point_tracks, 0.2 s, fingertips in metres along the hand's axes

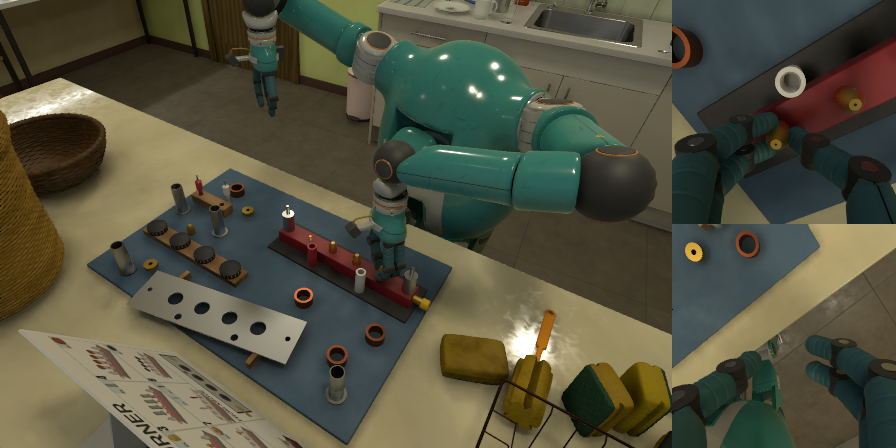R -163 -288 1011, -2 74 68, -38 -63 67, 34, tips 0 -27 146, 12 25 147, -12 25 147. L 90 86 827, -3 80 60, -38 -56 73, 5, tips 0 10 145, 12 -13 146, -12 -12 146. Base. Camera 683, 2 -74 -67
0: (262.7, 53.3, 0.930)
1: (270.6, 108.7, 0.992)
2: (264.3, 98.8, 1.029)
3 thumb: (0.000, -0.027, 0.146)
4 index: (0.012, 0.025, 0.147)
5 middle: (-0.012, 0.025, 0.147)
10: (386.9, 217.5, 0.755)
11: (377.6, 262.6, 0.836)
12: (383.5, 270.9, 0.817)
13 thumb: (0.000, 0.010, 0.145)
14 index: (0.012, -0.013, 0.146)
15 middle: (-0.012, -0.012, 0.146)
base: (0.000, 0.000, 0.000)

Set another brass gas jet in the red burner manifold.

0: (262.8, 53.3, 0.929)
1: (270.6, 108.7, 0.992)
2: (264.3, 98.8, 1.029)
10: (388.5, 217.9, 0.754)
11: (381.5, 263.6, 0.834)
12: (381.8, 270.5, 0.818)
13 thumb: (0.000, -0.002, 0.139)
14 index: (0.012, -0.003, 0.142)
15 middle: (-0.012, -0.004, 0.143)
